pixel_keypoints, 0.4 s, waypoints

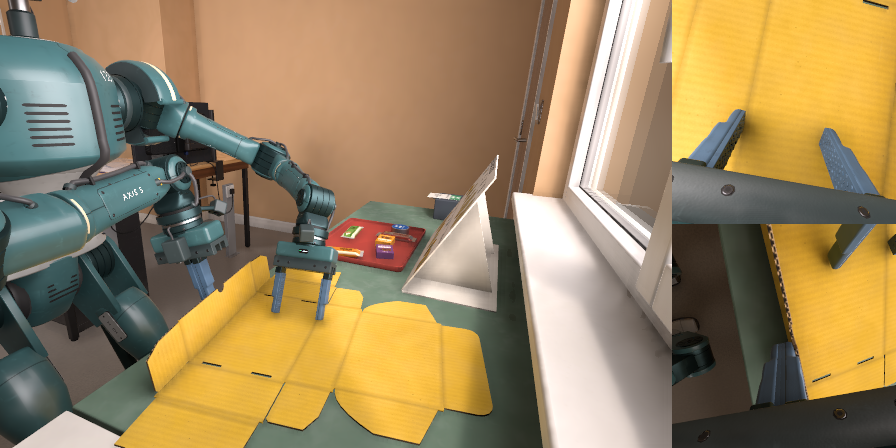R -220 121 644, 25 94 23, 94 -17 -29, 0. L -71 159 694, -15 97 -18, -97 -10 24, 75. Base. Camera 380, 3 -95 -30

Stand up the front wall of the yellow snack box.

R382522482395620487406620487 L470540503435629508485642505 B500500500
